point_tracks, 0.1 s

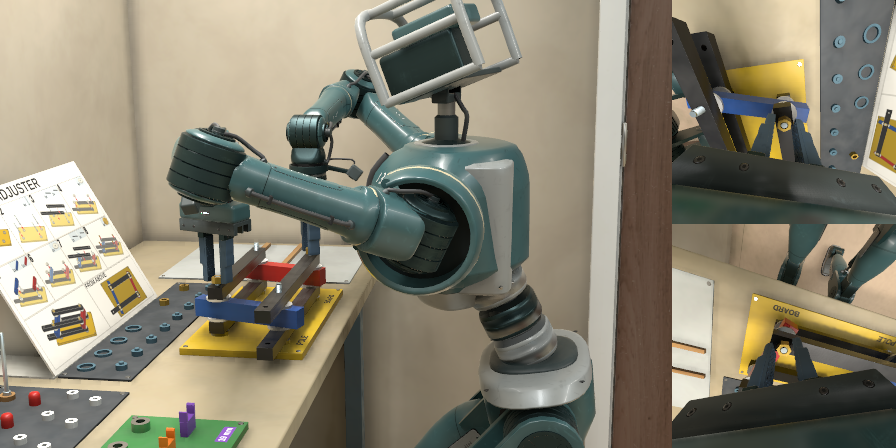R -46 40 1733, 2 98 22, 33 20 -92, 25. L -192 82 1552, 2 98 21, -86 -9 51, 25. Base. Camera 516, -2 -98 -21
0: (308.0, 180.2, 1.707)
1: (306.0, 242.6, 1.754)
2: (313.7, 248.0, 1.712)
10: (213.0, 201.0, 1.527)
11: (205.9, 271.8, 1.564)
12: (227.9, 275.0, 1.541)
base: (0.000, 0.000, 0.000)

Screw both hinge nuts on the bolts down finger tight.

0: (308.2, 180.2, 1.707)
1: (301.2, 243.3, 1.749)
2: (318.6, 247.2, 1.718)
10: (213.0, 201.0, 1.527)
11: (203.2, 273.4, 1.554)
12: (230.5, 273.4, 1.550)
